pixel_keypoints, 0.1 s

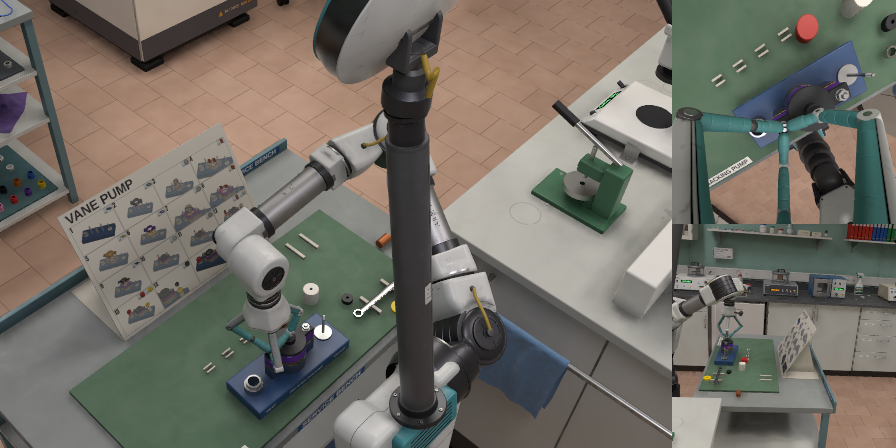R -121 259 1534, 2 65 76, 97 17 -17, 7, tips 0 -8 167, 9 5 168, -10 5 167. Camera 1375, 5 -70 -72

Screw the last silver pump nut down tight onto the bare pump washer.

R432646501432694501442701500t500507496i489494494m511494495
